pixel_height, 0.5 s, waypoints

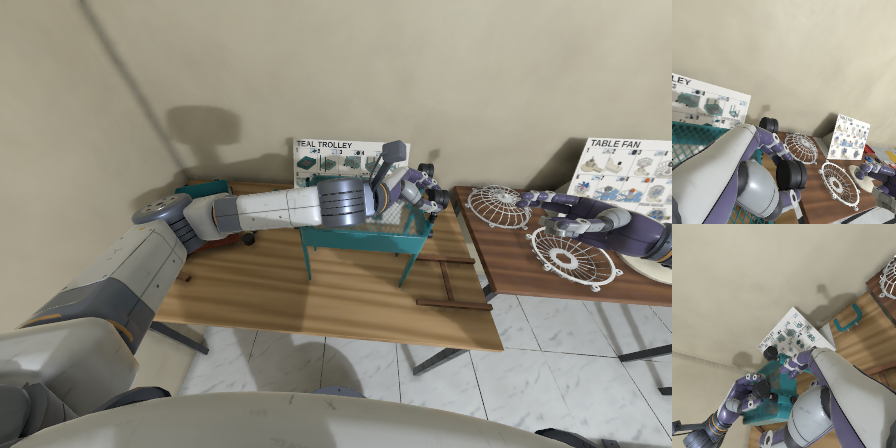R 359 278 269, -100 0 8, 8 34 94, 79, tips 15 0 124, 24 93 125, 6 94 126, -10 40 66, -22 39 60. L 200 312 339, 90 43 -8, -9 -1 -100, 34, tips 14 -22 124, 24 -69 126, 7 -71 125, -10 -43 56, -22 -42 51. Base. Head 5 49. Camera 678, 0 76 65, 100 0 0

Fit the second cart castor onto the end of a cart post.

R543210400500500500501t500499500i500500500m500501500r500500500l500500500 L432198364500500500485t505462486i497521493m499517494r500500500l500500500 B500500500 E500500
